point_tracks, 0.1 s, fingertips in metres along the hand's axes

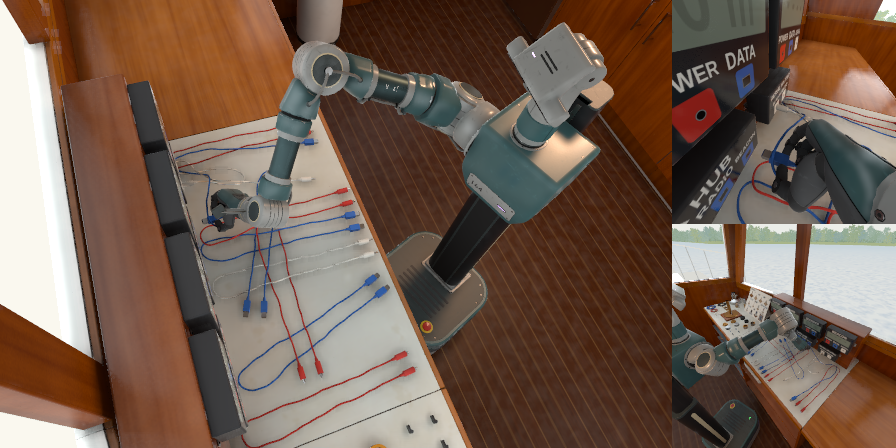R -300 -9 1218, -53 54 65, -36 -84 40, 4, tips 18 33 106, 19 59 109, 6 45 63, -10 43 56, -22 42 51. Base. Camera 1985, 8 -46 -89
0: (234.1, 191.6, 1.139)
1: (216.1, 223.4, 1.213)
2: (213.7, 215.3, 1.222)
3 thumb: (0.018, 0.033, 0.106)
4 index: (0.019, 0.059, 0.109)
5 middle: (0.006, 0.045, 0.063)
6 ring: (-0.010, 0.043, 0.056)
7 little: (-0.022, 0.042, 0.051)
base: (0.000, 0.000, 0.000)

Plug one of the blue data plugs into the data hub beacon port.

0: (232.0, 194.3, 1.146)
1: (213.8, 225.0, 1.220)
2: (211.8, 218.2, 1.228)
3 thumb: (0.018, 0.038, 0.104)
4 index: (0.019, 0.052, 0.106)
5 middle: (0.006, 0.045, 0.062)
